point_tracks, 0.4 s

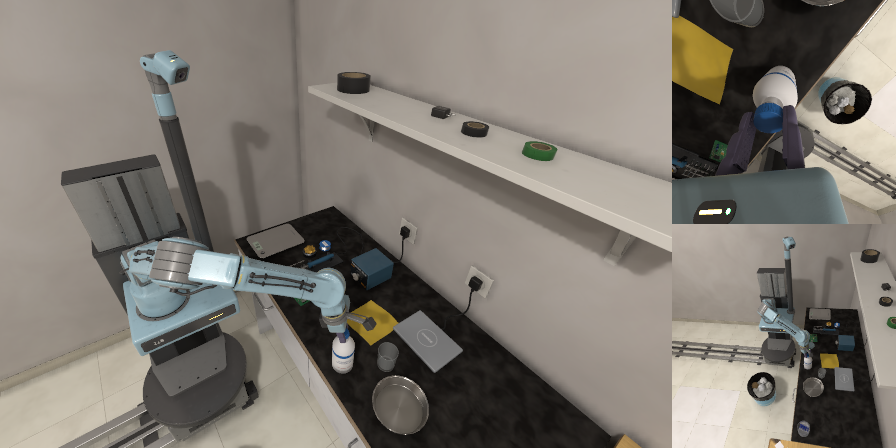R 18 310 865, 20 81 55, -18 58 -80, 31. Camera 919, 2 -81 -59
0: (332.6, 306.8, 0.800)
1: (343.1, 328.2, 0.886)
2: (340.1, 344.4, 0.845)

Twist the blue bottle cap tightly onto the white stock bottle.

0: (341.8, 308.4, 0.798)
1: (343.3, 334.1, 0.875)
2: (340.9, 340.1, 0.860)
